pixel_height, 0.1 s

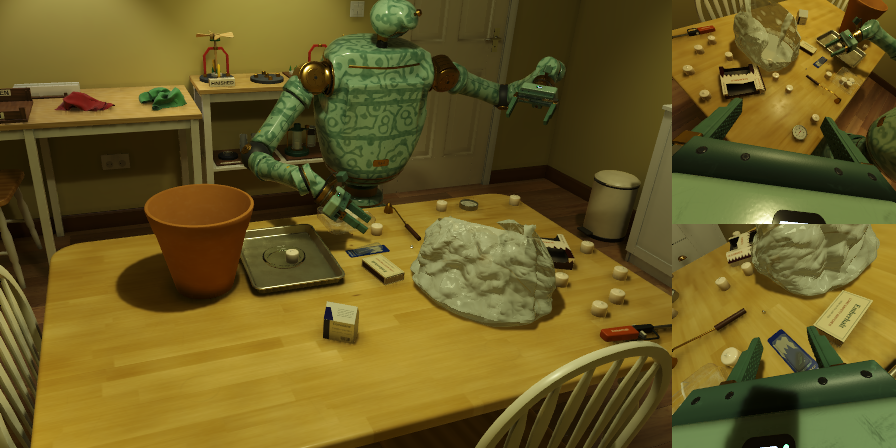R 110 724 1516, 83 54 -16, -18 -1 -98, 63. L 630 489 1858, -46 58 -67, -83 -1 56, 110. Base. Camera 810, 2 43 90, 100 -4 0

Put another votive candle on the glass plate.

R381219087500492499500 L526116320 B500500500
